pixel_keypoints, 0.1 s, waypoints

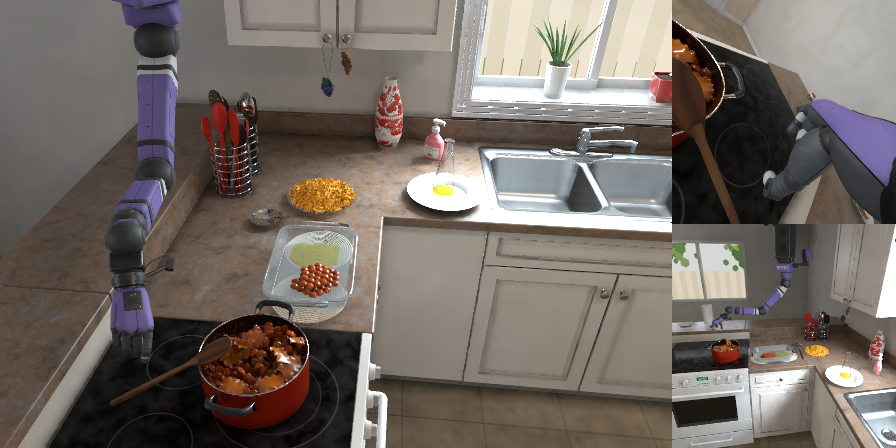R -390 262 1129, -11 92 38, 40 39 -83, 36, tips 15 6 120, 16 78 106, 6 36 87, -9 31 78, -19 32 71. Base. Camera 1032, 0 -83 -55

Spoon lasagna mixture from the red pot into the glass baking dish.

R311628529328683537326701551t501514489i501493498m500500500r500499499l500500500 B500500500
